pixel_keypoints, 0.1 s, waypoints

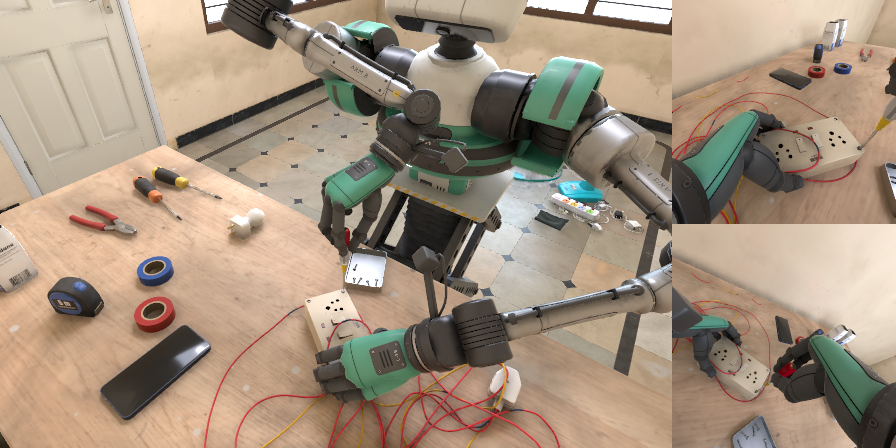R 16 30 617, -11 83 54, -88 17 -44, 0, tips 23 40 122, 25 57 126, 4 49 122, -10 41 57, -19 34 62. L 20 196 608, -24 32 92, 92 -23 32, 70, tips 16 -4 125, 22 -88 126, 4 -89 125, -12 -90 121, -28 -85 109. Camera 562, 1 -78 -63

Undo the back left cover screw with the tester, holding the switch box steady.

R519423501514527500503531500t495521490i496483493m501494496r500500500l501500500 L536690500534680496489704505t502464495i499520499m500513499r500504500l501500501
